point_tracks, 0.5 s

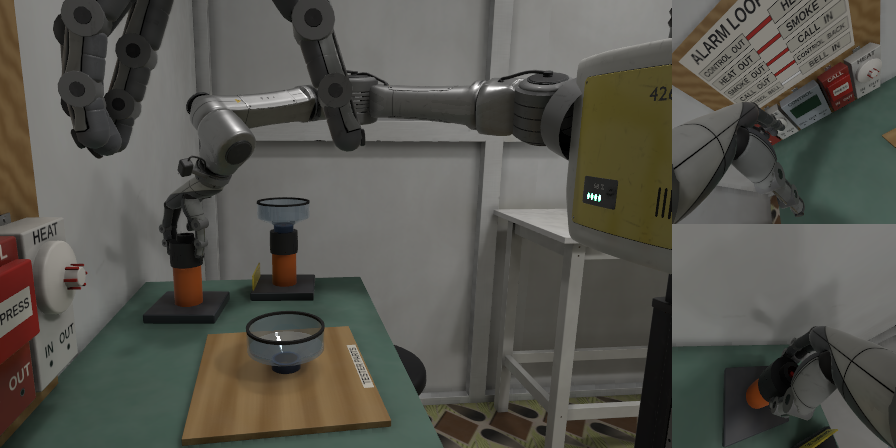R -282 47 903, -1 98 18, -80 -11 59, 52, tips 13 18 134, 26 86 135, 7 86 135, -11 44 66. L -55 -52 254, 0 98 19, 98 -4 21, 104, tips 9 10 133, 25 -112 135, 7 -113 135, -11 -113 131. Base. Camera 347, 1 -98 -19
0: (182.3, 184.4, 0.881)
1: (197.6, 250.8, 0.882)
2: (174.0, 245.3, 0.924)
3: (0.013, 0.018, 0.134)
4: (0.026, 0.086, 0.135)
5: (0.007, 0.086, 0.135)
6: (-0.011, 0.044, 0.066)
10: (222.5, -128.5, 0.231)
11: (345.2, 125.8, 0.267)
12: (106.4, 124.7, 0.241)
13: (0.009, 0.010, 0.133)
14: (0.025, -0.112, 0.135)
15: (0.007, -0.113, 0.135)
16: (-0.011, -0.113, 0.131)
base: (0.000, 0.000, 0.000)

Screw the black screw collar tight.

0: (181.6, 184.1, 0.879)
1: (182.5, 252.4, 0.868)
2: (188.0, 243.0, 0.938)
4: (0.026, 0.086, 0.136)
5: (0.007, 0.087, 0.135)
6: (-0.011, 0.044, 0.067)
10: (222.3, -128.5, 0.231)
11: (345.0, 126.3, 0.267)
12: (105.9, 125.0, 0.241)
